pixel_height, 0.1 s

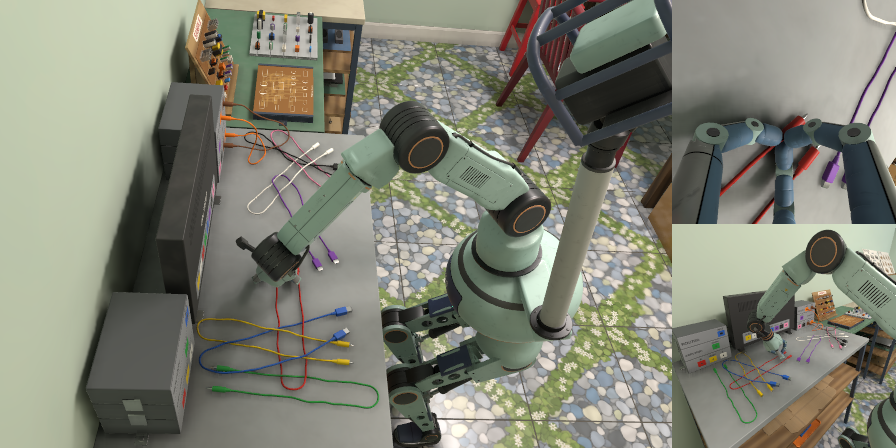R -35 1117 886, -1 84 54, 85 -28 45, 4, tips 0 -11 133, 8 5 130, -9 5 133. Base. Camera 1123, 7 73 68, 100 -9 0

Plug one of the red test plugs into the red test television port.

R276269006500500500496t500503497i499500501m506497496 B500500500
